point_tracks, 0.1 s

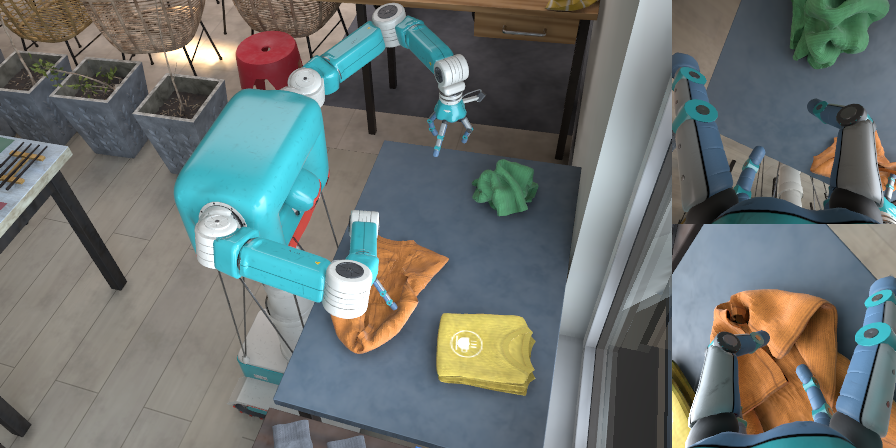R 55 203 1602, -6 95 32, 26 -30 92, 46, tips 0 -30 123, 96 0 108, 0 30 123, -93 0 111. L 315 -245 1752, 11 67 74, 87 30 -40, 70, tips 0 42 123, 96 0 109, 0 -42 123, -96 0 109. Base. Camera 1369, -12 -66 -74
0: (360.3, 259.2, 1.564)
1: (353.8, 308.5, 1.572)
2: (359.7, 297.7, 1.633)
3: (0.000, -0.030, 0.123)
4: (0.096, 0.000, 0.108)
5: (0.000, 0.030, 0.123)
6: (-0.093, 0.000, 0.111)
10: (449.5, 99.5, 1.663)
11: (464.0, 138.5, 1.734)
12: (433.6, 130.7, 1.770)
13: (0.000, 0.042, 0.123)
14: (0.096, 0.000, 0.109)
15: (0.000, -0.042, 0.123)
16: (-0.096, 0.000, 0.109)
base: (0.000, 0.000, 0.000)

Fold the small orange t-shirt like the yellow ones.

0: (360.7, 262.2, 1.569)
1: (352.2, 311.5, 1.570)
2: (359.8, 302.5, 1.631)
4: (0.096, 0.000, 0.109)
6: (-0.096, 0.000, 0.109)
10: (449.5, 99.4, 1.663)
11: (464.1, 138.4, 1.733)
12: (433.6, 130.6, 1.769)
14: (0.095, 0.000, 0.109)
16: (-0.095, 0.000, 0.109)
